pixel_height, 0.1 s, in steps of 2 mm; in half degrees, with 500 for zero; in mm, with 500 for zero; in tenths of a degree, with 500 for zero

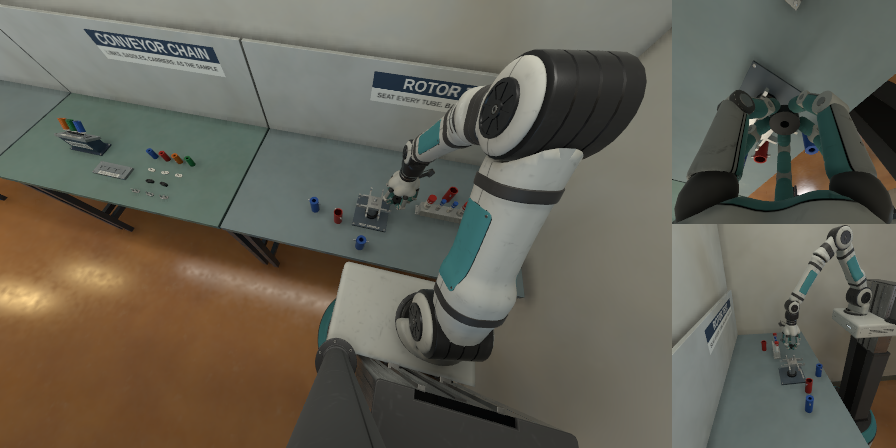R 235 738 451, 1 100 0, -56 0 -83, 30, tips 0 -22 146, 22 -7 146, 14 19 146, -14 19 146, -21 -7 146. Base. Camera 1723, 0 90 43, 100 0 0

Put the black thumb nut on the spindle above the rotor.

R385194498500467501485t500512494i484506492m490486491r509486492l515506492 B500500500
